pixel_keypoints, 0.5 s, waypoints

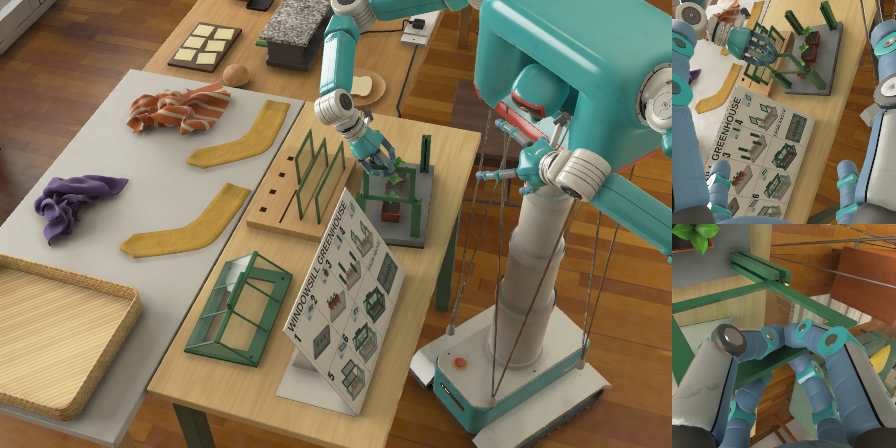R 127 -131 1918, 62 62 48, 42 26 -87, 3, tips 0 -7 122, 7 0 123, 0 9 122, -9 0 122. L 337 -126 1531, -35 -21 91, 85 -47 22, 126, tips 0 73 123, 73 0 123, 0 -73 123, -73 0 123. Base. Camera 1564, -3 -68 -73

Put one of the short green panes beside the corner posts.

R522391520549439518553441521t500519486i470500475m501472477r527500479 L711414500 B500500500
